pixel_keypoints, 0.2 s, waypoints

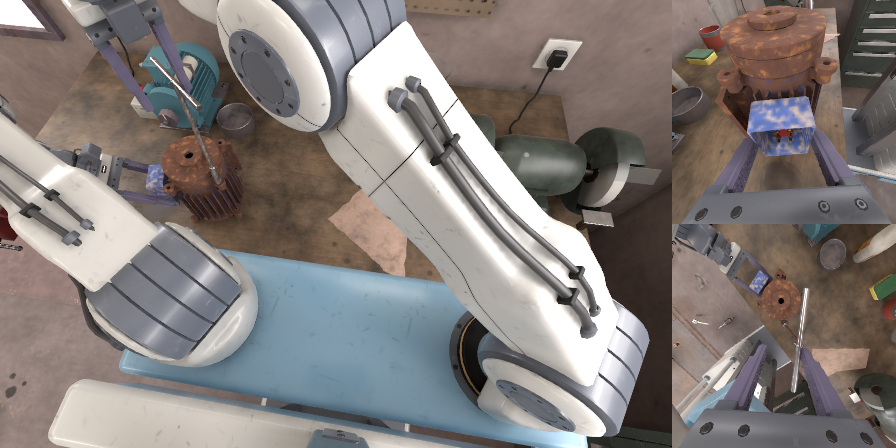R -242 -188 464, 1 43 90, 76 -59 28, 50. L -381 -82 756, 80 16 58, 13 89 -44, 62. Camera 726, -1 -44 -90

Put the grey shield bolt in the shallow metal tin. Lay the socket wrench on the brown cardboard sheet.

R264130427295289440345256444 L272425499333466502336427496
